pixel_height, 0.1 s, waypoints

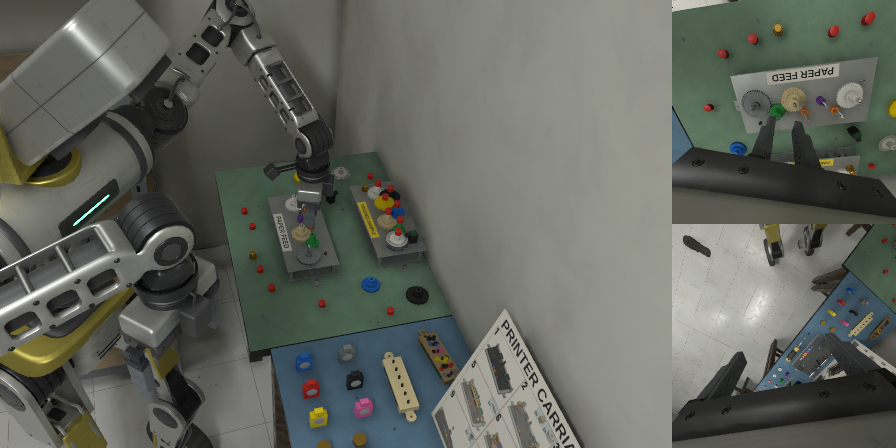R -154 692 470, 0 100 0, 47 0 88, 110. L -5 1020 1052, 0 100 0, 10 0 100, 24. Base. Camera 1129, 3 70 71, 100 -5 0

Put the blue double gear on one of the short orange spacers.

R180352437500500500500 L321221112500500500500 B500500500
